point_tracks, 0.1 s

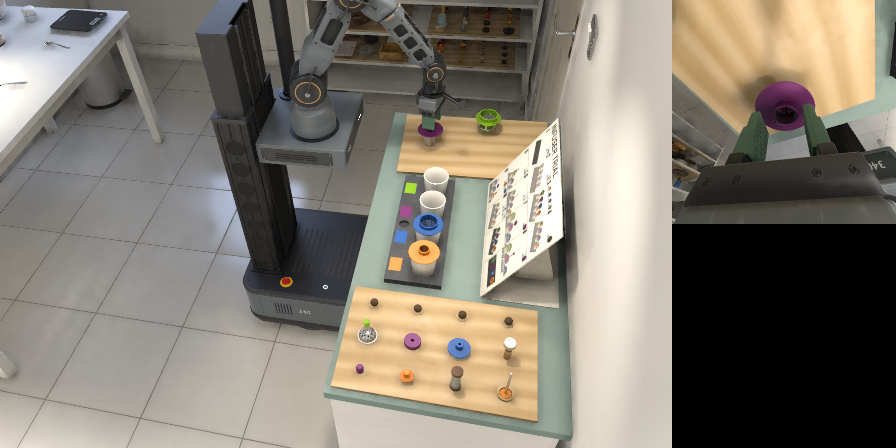R 299 -324 1860, 8 68 73, -45 68 -58, 45. Base. Camera 1268, -8 -68 -73
0: (432.2, 86.6, 1.773)
1: (434.3, 113.2, 1.879)
2: (426.9, 125.2, 1.842)
base: (0.000, 0.000, 0.000)

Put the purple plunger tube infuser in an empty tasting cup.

0: (432.2, 87.4, 1.774)
1: (434.3, 113.8, 1.881)
2: (426.9, 125.8, 1.843)
